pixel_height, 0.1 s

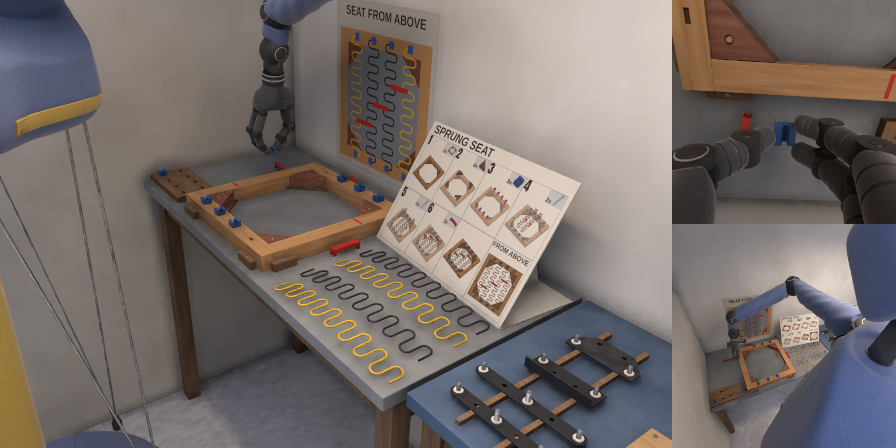R -179 583 1659, -8 99 8, -82 -2 -57, 16, tips 0 -20 176, 15 19 178, -15 19 178. Base. Camera 696, 0 45 89, 100 0 0

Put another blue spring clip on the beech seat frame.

R292145113500500500485t500505498i500496498m500496498 B500500500
